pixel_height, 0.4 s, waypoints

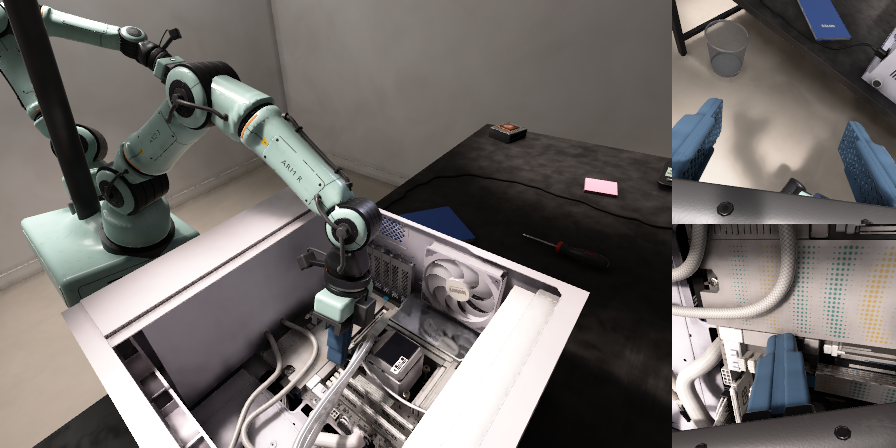R -37 505 353, -18 95 -26, 51 31 80, 0. L -395 256 1049, 78 57 -25, -22 -12 -97, 94. Camera 570, -4 58 81, 100 8 0

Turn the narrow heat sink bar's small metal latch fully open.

R342356065500500500500
